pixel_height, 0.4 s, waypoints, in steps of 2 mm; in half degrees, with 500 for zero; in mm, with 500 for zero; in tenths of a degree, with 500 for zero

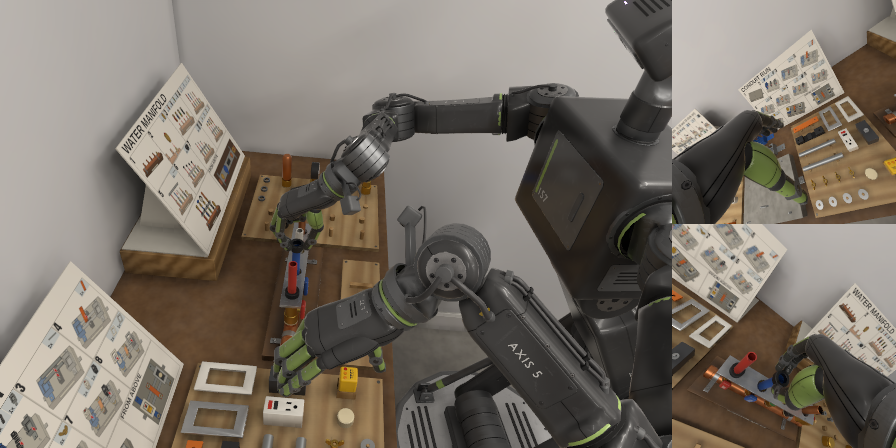R -26 629 695, -2 100 0, -100 -2 5, 20, tips 15 28 124, 24 62 125, 6 65 125, -10 43 56, -22 42 51. L 36 522 355, 0 100 0, 100 0 8, 96, tips 15 12 123, 21 -106 124, 4 -106 125, -13 -107 122, -28 -104 102. Base. Camera 1635, 5 64 77, 100 -8 0

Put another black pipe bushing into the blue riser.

R295246498500500500485t501513497i499494498m500492497r500500500l500500500 L332365556 B500500500
